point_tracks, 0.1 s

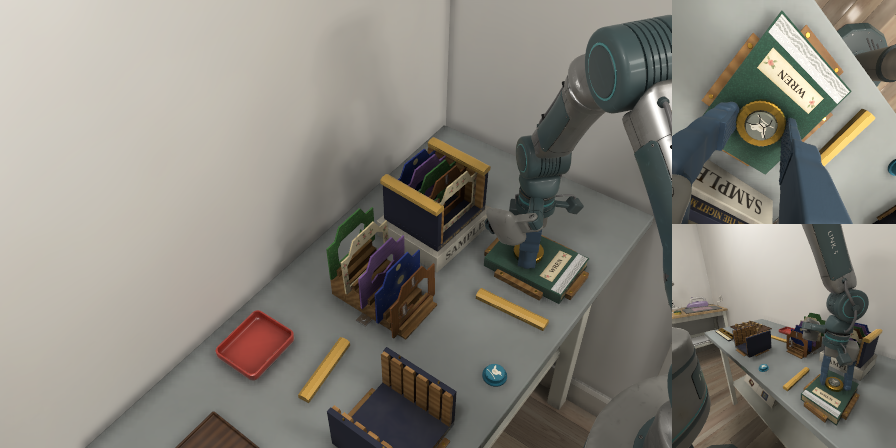R 368 69 1457, 6 75 66, -24 65 -72, 55. Base. Camera 1159, -8 -69 -72
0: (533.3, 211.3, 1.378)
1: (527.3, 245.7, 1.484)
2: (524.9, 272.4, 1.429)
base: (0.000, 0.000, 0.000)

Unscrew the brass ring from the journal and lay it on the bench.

0: (538.4, 210.5, 1.377)
1: (525.8, 247.1, 1.480)
2: (542.2, 269.0, 1.432)
